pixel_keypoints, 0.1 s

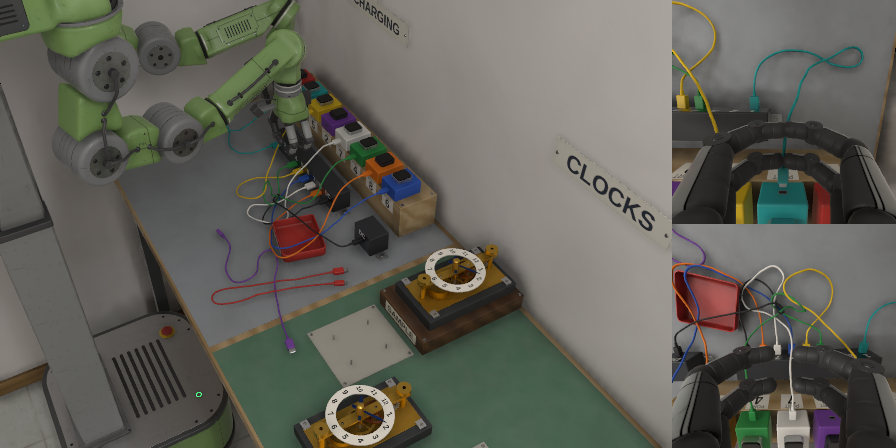R -103 -180 1701, 0 74 68, -49 -59 64, 16, tips 19 -16 131, 18 16 130, -18 16 130, -18 -16 131. L -156 -310 1900, -10 77 63, -48 -59 65, 0, tips 19 5 130, 18 -4 130, -18 -7 130, -18 7 130. Base. Camera 1966, -1 -74 -68

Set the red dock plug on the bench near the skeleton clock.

R452318500457388501452378499t500500500i500500500m500500500r500500500 L443258501t499478481i500532468m500533469r500467469
